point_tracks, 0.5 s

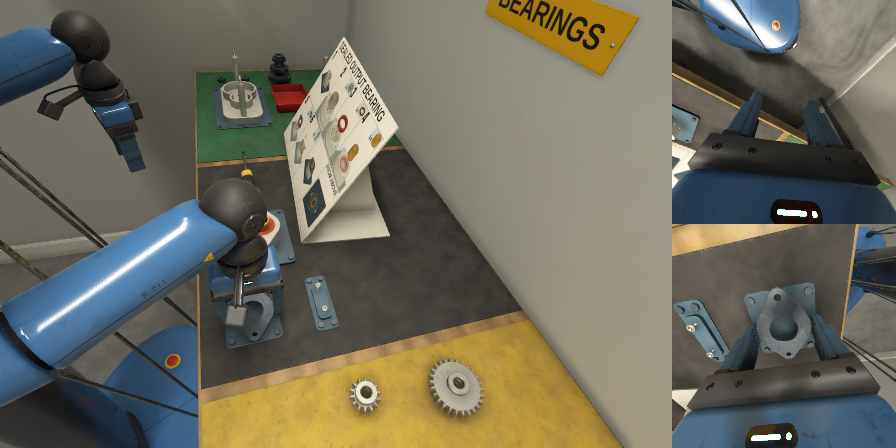R -140 138 565, -9 69 71, -95 15 -26, 73. L -422 -139 700, -9 70 71, -64 -58 49, 60. Base. Camera 537, 9 -70 -71
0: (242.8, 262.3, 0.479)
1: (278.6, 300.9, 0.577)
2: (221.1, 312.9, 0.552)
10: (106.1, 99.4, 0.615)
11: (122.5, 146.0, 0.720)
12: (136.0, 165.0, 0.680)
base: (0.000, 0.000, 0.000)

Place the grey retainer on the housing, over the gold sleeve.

0: (239.7, 239.6, 0.452)
1: (274.5, 284.8, 0.548)
2: (221.0, 295.3, 0.527)
